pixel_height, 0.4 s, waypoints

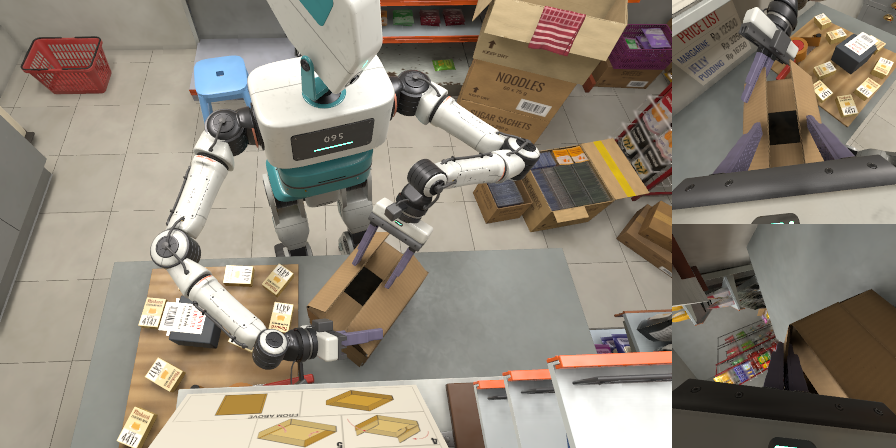R 103 920 193, 87 45 21, -49 79 37, 3. L 98 861 325, -36 81 -46, -80 -1 60, 81. Base. Camera 1124, 1 89 46, 100 -1 0

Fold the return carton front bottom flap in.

R373332202500496499519 L374271261500500498499 B500500500
